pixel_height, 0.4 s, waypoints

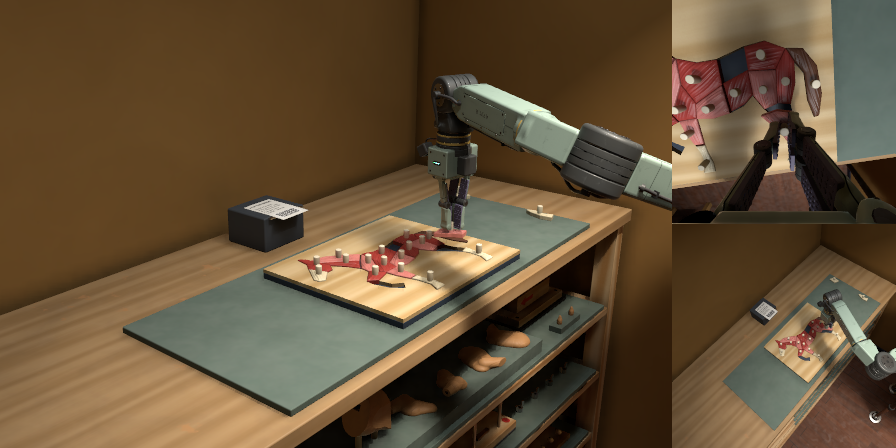R 219 524 1462, 1 100 0, 77 0 63, 9. Base. Camera 617, 0 34 94, 100 0 0

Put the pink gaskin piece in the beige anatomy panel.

R449219090500500500491 B500500500
